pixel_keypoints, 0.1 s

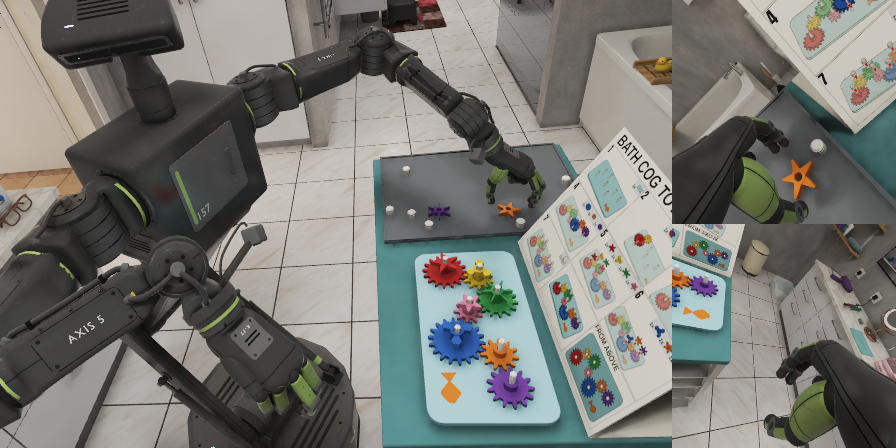R -63 216 623, 12 76 64, 81 30 -50, 45, tips 15 17 124, 24 76 125, 7 77 125, -10 40 66, -22 39 59. L 390 -54 1069, 12 76 64, -97 -3 23, 68, tips 15 -5 124, 24 -89 125, 6 -89 125, -10 -40 66, -22 -39 59. Base. Camera 738, -12 -76 -64

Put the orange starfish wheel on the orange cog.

R432663500431729502471766498t500499499i500500500m500501500r500500500l500500500 L678400505654467504691468506t500493500i500506500m500506500r500500499l500500500 B500500500
